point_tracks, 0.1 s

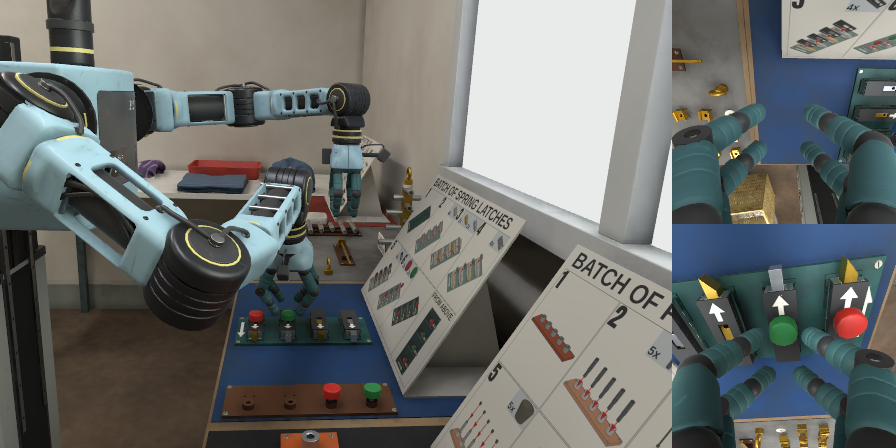R -84 139 949, -4 89 46, -100 -4 0, 27, tips 18 -21 131, 19 22 131, -19 15 129, -19 -15 129. L 16 -34 1116, -4 97 23, 10 23 -97, 30, tips 19 23 131, 19 -23 131, -19 -23 131, -19 23 131. Base. Camera 419, 4 -97 -24
0: (287.5, 242.5, 0.893)
1: (301.0, 301.6, 0.949)
2: (274.5, 300.5, 0.949)
3: (0.018, -0.021, 0.131)
4: (0.019, 0.022, 0.131)
5: (-0.019, 0.015, 0.129)
6: (-0.019, -0.015, 0.129)
10: (345.2, 149.4, 1.089)
11: (344.1, 209.3, 1.092)
12: (341.3, 204.5, 1.140)
13: (0.019, 0.023, 0.131)
14: (0.019, -0.023, 0.131)
15: (-0.019, -0.023, 0.131)
16: (-0.019, 0.023, 0.131)
base: (0.000, 0.000, 0.000)

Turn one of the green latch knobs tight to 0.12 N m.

0: (292.5, 241.7, 0.894)
1: (293.4, 298.0, 0.959)
2: (270.2, 303.5, 0.931)
3: (0.018, -0.022, 0.131)
5: (-0.019, 0.021, 0.130)
6: (-0.019, -0.021, 0.131)
10: (345.2, 149.4, 1.089)
11: (344.1, 209.3, 1.092)
12: (341.3, 204.5, 1.141)
13: (0.019, 0.024, 0.131)
15: (-0.019, -0.024, 0.131)
